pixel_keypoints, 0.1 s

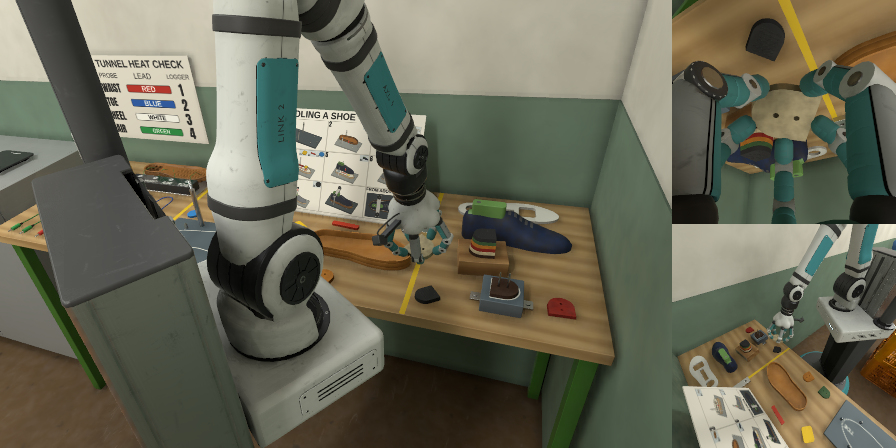R 174 45 932, 25 66 70, 14 -75 65, 51, tips 0 -33 146, 33 -11 146, 20 26 146, -20 28 146, -32 -11 146. Camera 692, -8 -84 -54

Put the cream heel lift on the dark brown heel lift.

R606473487617549487610520482t500502500i496502499m498497499r503496499l504502499
